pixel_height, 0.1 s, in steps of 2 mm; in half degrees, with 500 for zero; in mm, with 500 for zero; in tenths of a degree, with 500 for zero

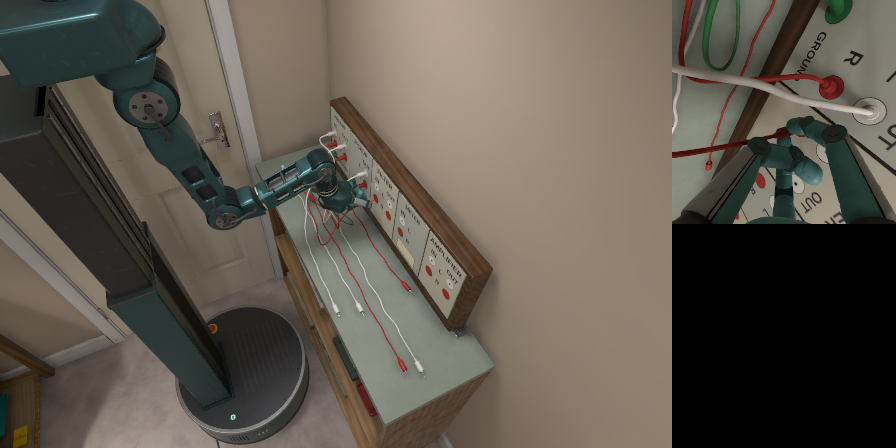R 64 884 812, 69 65 32, 59 -76 27, 21, tips 0 30 106, 11 6 152, -13 7 152. Base. Camera 1864, -2 77 64, 100 2 0

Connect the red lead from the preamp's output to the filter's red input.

R363202490502499497486t500500500i486492491m513492492 B500500500
